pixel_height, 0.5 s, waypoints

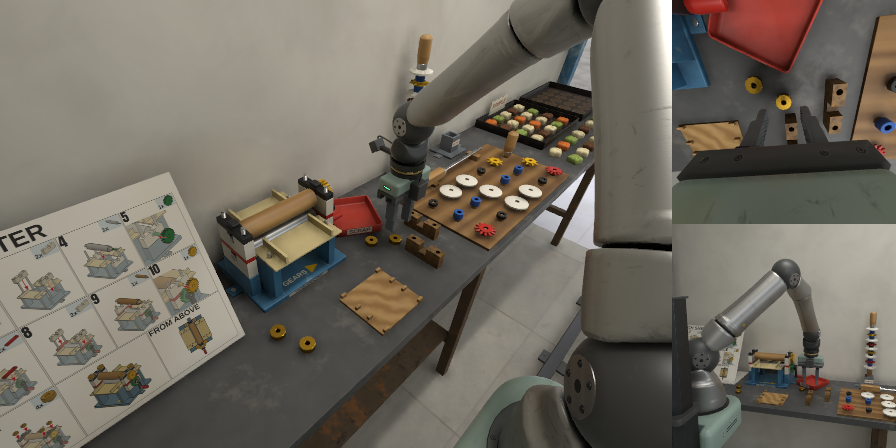R 147 502 654, 0 100 0, 72 0 70, 44. Base. Camera 569, 1 62 78, 100 -2 0

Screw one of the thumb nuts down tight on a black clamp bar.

R394237014 B500500500
